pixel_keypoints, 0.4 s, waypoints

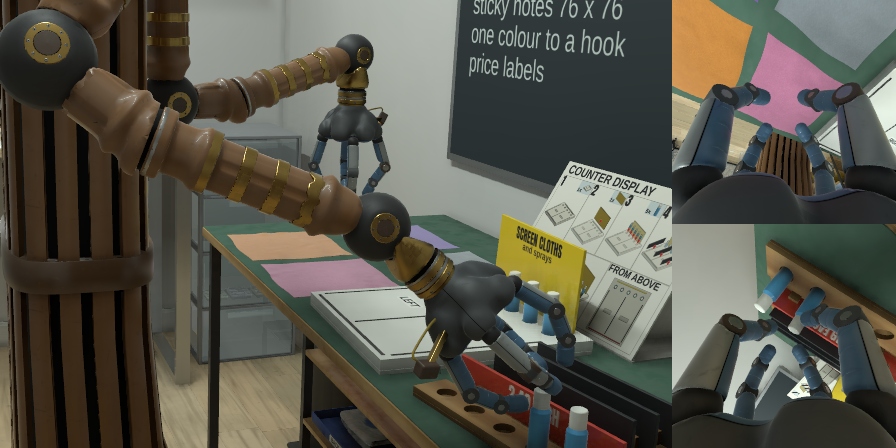R 256 186 1149, 74 65 20, -6 -23 97, 40, tips 0 -27 179, 45 0 179, 0 32 179, -32 0 179. L 25 -73 1958, -4 97 23, 99 2 10, 60, tips 0 40 179, 40 0 179, 0 -40 179, -40 0 179. Base. Camera 548, 4 -97 -23

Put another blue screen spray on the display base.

R636633500709736502697711499i500500500m500500500r500500500 L513363500530448501490447500i500500500m500500500r500500500 B500500500
